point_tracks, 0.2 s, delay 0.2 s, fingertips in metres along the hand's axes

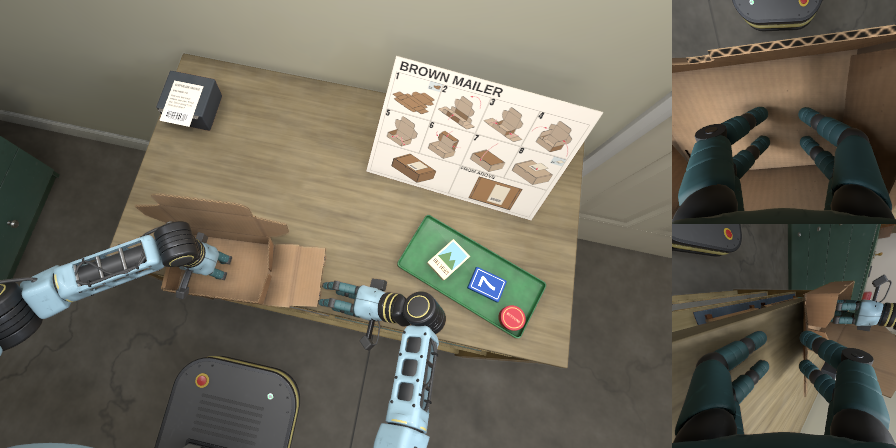R -7 162 960, -80 -4 60, -55 -36 -75, 34, tips 19 -25 131, 19 24 131, -19 25 131, -19 -25 131. L -295 97 1014, 0 27 96, -97 -24 7, 31, tips 18 23 131, 19 -24 131, -19 -24 131, -19 27 131. Base. Camera 1840, 0 -27 -96
0: (378.3, 304.6, 0.888)
1: (338.4, 299.0, 0.980)
2: (325.0, 293.3, 0.940)
3 thumb: (0.019, -0.025, 0.131)
4 index: (0.019, 0.024, 0.131)
5 middle: (-0.019, 0.025, 0.131)
6 ring: (-0.019, -0.025, 0.131)
10: (192.7, 254.1, 0.899)
11: (198.6, 261.7, 1.016)
12: (219.3, 267.2, 1.012)
13 thumb: (0.018, 0.023, 0.131)
14 index: (0.019, -0.024, 0.131)
15 middle: (-0.019, -0.024, 0.131)
16 ring: (-0.019, 0.027, 0.131)
base: (0.000, 0.000, 0.000)

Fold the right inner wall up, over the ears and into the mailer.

0: (380.4, 302.8, 0.889)
1: (341.0, 297.5, 0.983)
2: (327.0, 291.3, 0.941)
4 index: (0.019, 0.027, 0.132)
10: (193.3, 255.5, 0.907)
11: (198.8, 263.1, 1.024)
12: (220.0, 268.8, 1.021)
13 thumb: (0.018, 0.025, 0.131)
15 middle: (-0.019, -0.028, 0.131)
16 ring: (-0.019, 0.024, 0.131)
base: (0.000, 0.000, 0.001)
